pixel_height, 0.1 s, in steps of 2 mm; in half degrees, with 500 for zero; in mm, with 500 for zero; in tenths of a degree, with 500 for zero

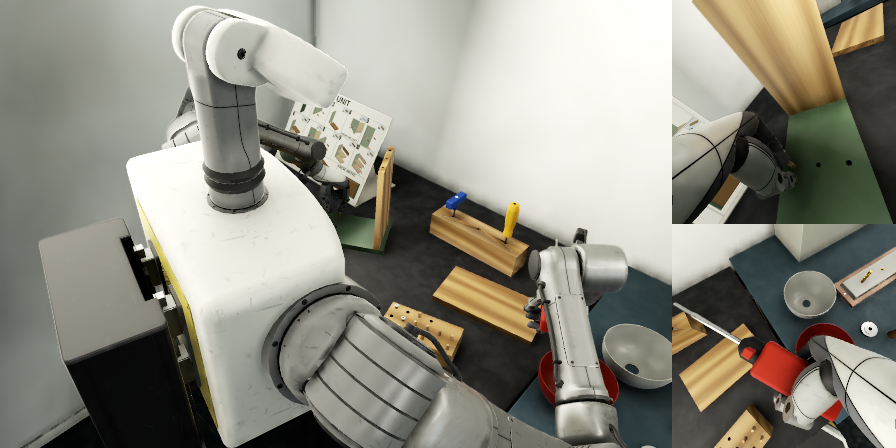R 401 789 732, -56 69 45, 74 66 -9, 0, tips 17 39 129, 23 56 131, 5 48 129, -11 56 129. L 1 929 1280, 0 100 0, -98 0 -21, 5, tips 16 -35 134, 17 -66 135, 7 -47 80, -11 -43 71. Base. Camera 1736, 0 61 79, 100 0 0

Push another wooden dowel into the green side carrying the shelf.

R532311474500500500500t492521493i499487495m500499500r500498499 L334211397500500500501t500500500i500500500m500500500r500500500 B500500500
